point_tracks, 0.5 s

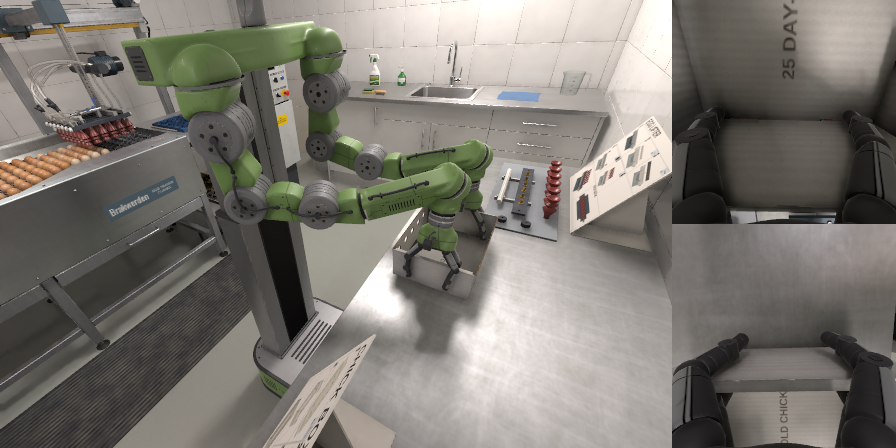R 246 137 789, -6 92 39, -83 -26 49, 80, tips 19 -47 146, 18 49 147, -18 47 147, -18 -47 147. L 412 11 994, 8 81 58, -83 -26 48, 126, tips 18 74 147, 18 -75 146, -18 -74 147, -18 74 146. Base. Camera 623, -8 -82 -57
0: (437.1, 233.7, 0.742)
1: (447.7, 281.6, 0.764)
2: (410.3, 268.6, 0.813)
3: (0.019, -0.047, 0.146)
4: (0.018, 0.049, 0.147)
5: (-0.018, 0.047, 0.147)
6: (-0.018, -0.047, 0.147)
10: (465.5, 195.0, 0.924)
11: (437.2, 220.6, 1.029)
12: (482.8, 232.4, 0.958)
13: (0.018, 0.074, 0.147)
14: (0.018, -0.075, 0.146)
15: (-0.018, -0.074, 0.147)
16: (-0.018, 0.074, 0.146)
base: (0.000, 0.000, 0.000)

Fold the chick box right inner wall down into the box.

0: (435.7, 228.3, 0.707)
1: (449.3, 271.9, 0.753)
2: (412.1, 259.6, 0.799)
3: (0.019, -0.047, 0.147)
4: (0.018, 0.046, 0.147)
10: (465.8, 178.9, 0.893)
11: (436.6, 207.2, 0.997)
12: (483.8, 218.4, 0.926)
13: (0.019, 0.072, 0.147)
14: (0.018, -0.072, 0.147)
15: (-0.018, -0.075, 0.147)
16: (-0.018, 0.073, 0.146)
